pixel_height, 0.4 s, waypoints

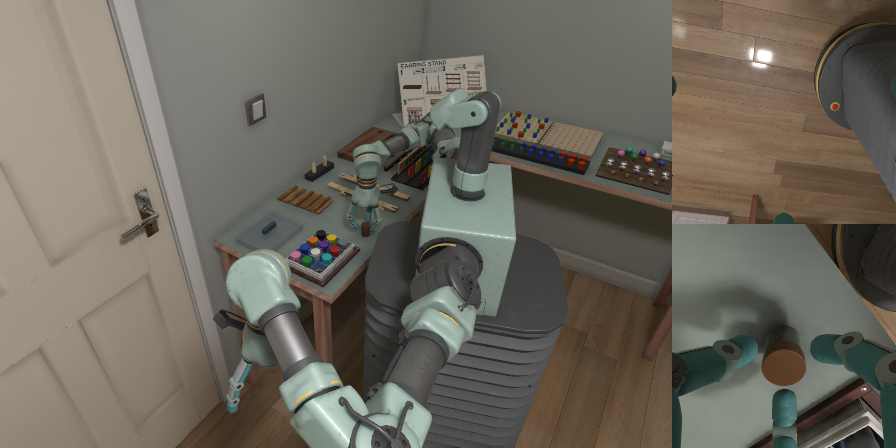R 80 920 1236, 0 100 0, -29 0 -96, 41, tips 0 -29 146, 25 14 147, -25 15 147. L -117 700 495, 0 100 0, -10 0 100, 142, tips 0 82 147, 71 -41 147, -71 -41 147. Base. Camera 966, -1 60 80, 100 2 0

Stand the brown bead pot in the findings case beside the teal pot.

R365223044500500500490t500507500i495497500m506496500 L275379266500500500500 B500500500
